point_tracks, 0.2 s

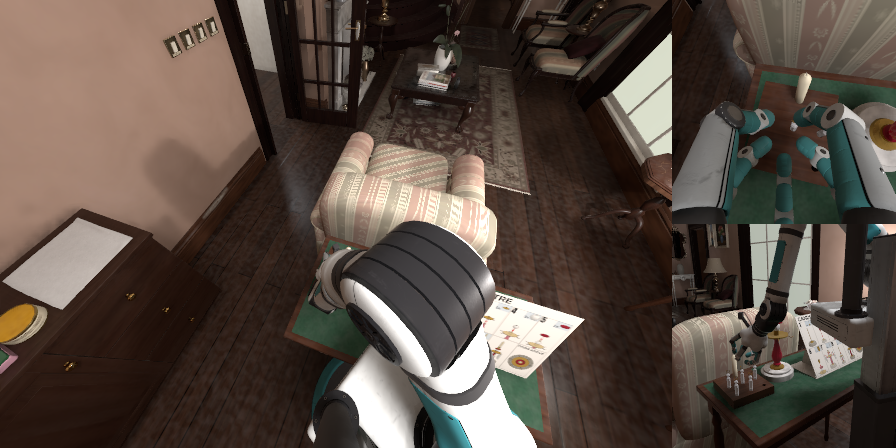R -2 155 820, 10 -11 99, 46 88 5, 40, tips 0 -30 147, 29 -10 147, 13 18 147, -18 25 146, -21 -7 146. Base. Camera 1705, 0 -56 -83
0: (330.4, 277.0, 0.701)
1: (330.7, 258.3, 0.818)
2: (338.3, 272.5, 0.821)
3: (0.000, -0.030, 0.147)
4: (0.029, -0.010, 0.147)
5: (0.013, 0.018, 0.147)
6: (-0.018, 0.025, 0.146)
7: (-0.021, -0.007, 0.146)
base: (0.000, 0.000, 0.000)

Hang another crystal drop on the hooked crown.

0: (325.2, 286.7, 0.706)
1: (330.2, 265.2, 0.820)
2: (336.4, 280.1, 0.824)
5: (0.014, 0.018, 0.147)
6: (-0.018, 0.024, 0.146)
7: (-0.022, -0.007, 0.146)
